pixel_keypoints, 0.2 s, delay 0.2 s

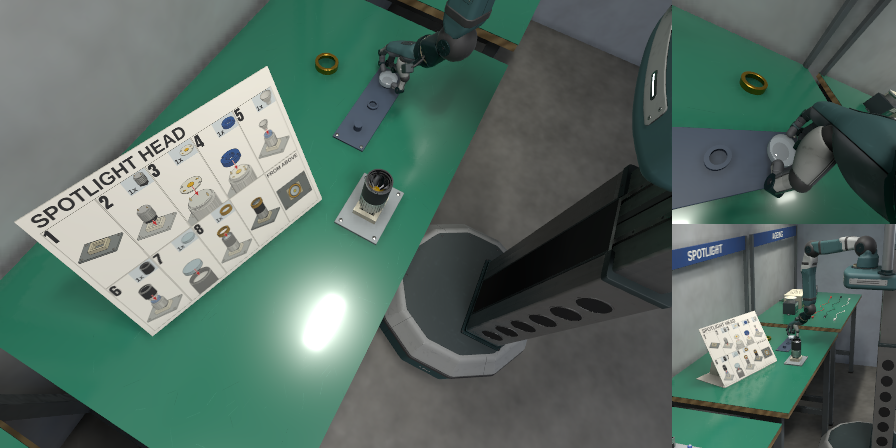R 128 -358 972, -23 45 86, -41 -85 33, 25, tips 16 19 107, 16 74 108, 6 44 69. Camera 757, 8 -39 -92

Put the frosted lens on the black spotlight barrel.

R571225429556299438548283435t500502500i500498499m500500498
